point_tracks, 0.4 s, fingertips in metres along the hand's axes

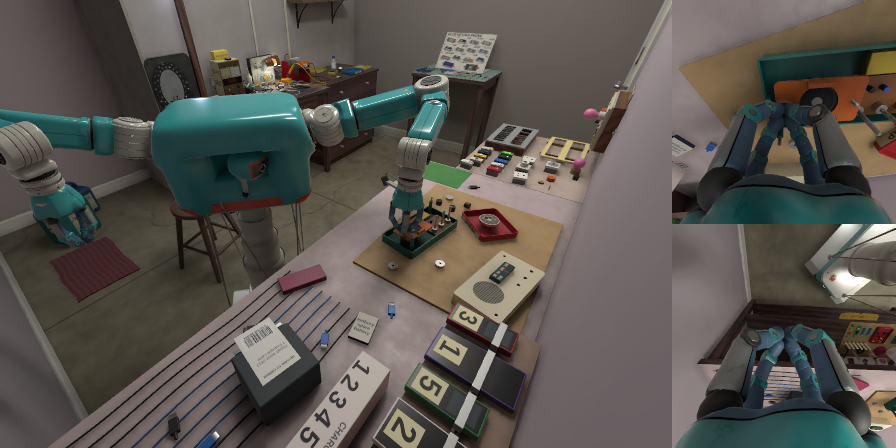R -552 32 677, 3 80 60, 99 -12 11, 5, tips 0 -9 124, 9 0 124, 0 9 123, -9 0 123. L 185 9 847, 2 80 59, 18 -59 79, 5, tips 0 9 123, 10 0 123, 0 -9 123, -9 0 123. Base. Camera 598, -2 -80 -60
0: (48.6, 190.3, 0.605)
1: (74.7, 238.6, 0.676)
2: (86.9, 237.2, 0.679)
3 thumb: (0.000, -0.009, 0.124)
4 index: (0.009, 0.000, 0.124)
5 middle: (0.000, 0.009, 0.123)
6 ring: (-0.009, 0.000, 0.123)
10: (408.3, 187.9, 0.776)
11: (403.1, 223.6, 0.857)
12: (403.1, 229.1, 0.837)
13 thumb: (0.000, 0.009, 0.123)
14 index: (0.010, 0.000, 0.123)
15 middle: (0.000, -0.009, 0.123)
16 ring: (-0.009, 0.000, 0.123)
base: (0.000, 0.000, 0.000)

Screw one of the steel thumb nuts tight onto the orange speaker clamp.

0: (48.7, 190.5, 0.605)
1: (74.9, 238.7, 0.676)
2: (86.9, 237.4, 0.678)
3 thumb: (0.000, -0.009, 0.123)
4 index: (0.010, 0.000, 0.123)
10: (408.5, 186.4, 0.772)
11: (401.0, 222.4, 0.854)
12: (405.5, 227.8, 0.834)
15 middle: (0.000, -0.009, 0.124)
16 ring: (-0.009, 0.000, 0.124)
